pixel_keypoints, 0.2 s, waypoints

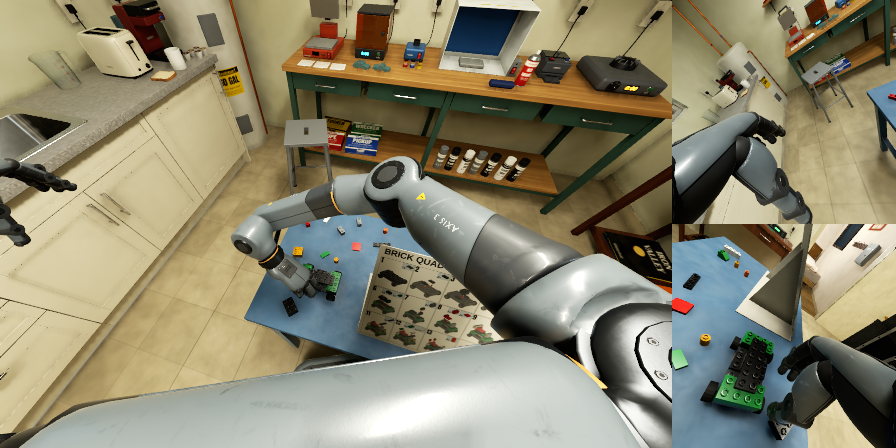R -102 175 653, -3 58 82, 85 44 -29, 42, tips 17 17 124, 26 76 125, 6 76 125, -13 40 67. L -516 -25 393, 0 57 82, 12 81 -57, 96, tips 17 13 122, 29 -106 123, 6 -107 125, -18 -107 121. Base. Head -7 55. Camera 719, 0 -58 -82

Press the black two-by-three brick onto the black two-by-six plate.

R455568496450587492473599501t500499500i500501500m500500500r500500500 L124392500
